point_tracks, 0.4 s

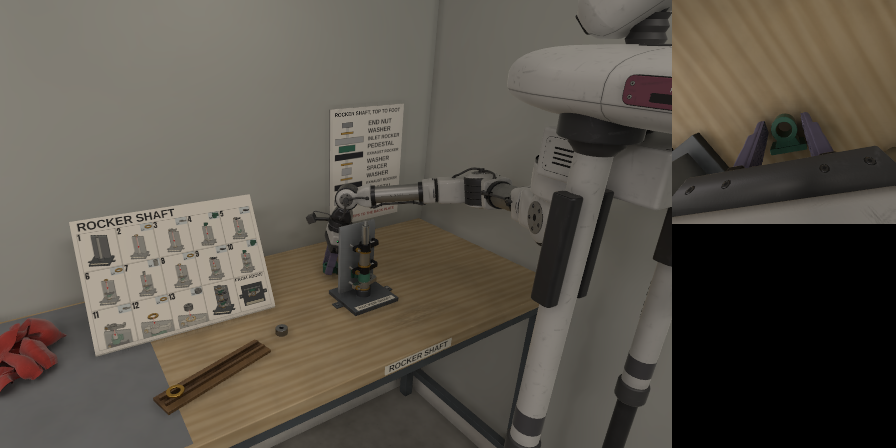R -24 126 1374, -26 91 34, -14 -38 91, 46. Base. Camera 654, 1 -93 -38
0: (337.3, 228.9, 1.334)
1: (328.4, 270.5, 1.344)
2: (325.5, 260.2, 1.405)
base: (0.000, 0.000, 0.000)

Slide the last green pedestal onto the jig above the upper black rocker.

0: (337.3, 228.8, 1.334)
1: (327.9, 268.6, 1.354)
2: (326.0, 261.8, 1.394)
